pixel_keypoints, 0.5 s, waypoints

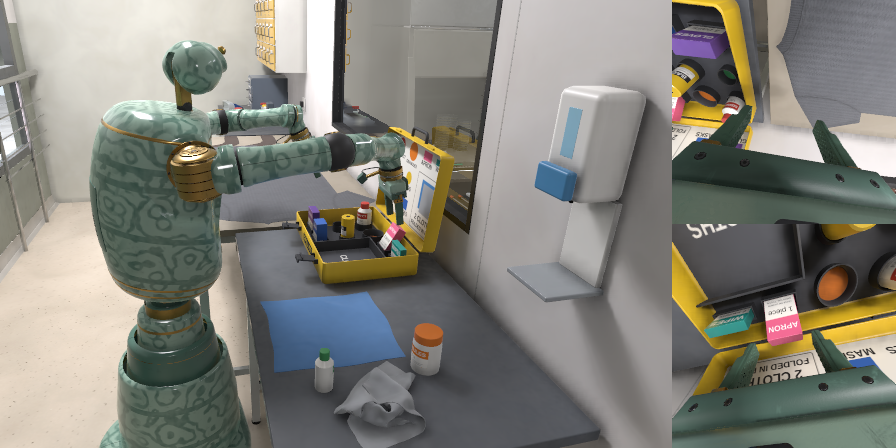R 177 -25 1471, 13 90 41, -24 -37 90, 74. L -70 -190 1725, 39 83 40, -12 -39 91, 86. Base. Camera 663, 3 -92 -38

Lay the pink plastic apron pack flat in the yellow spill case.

R555450513564514513553497512 L465373500 B500500500
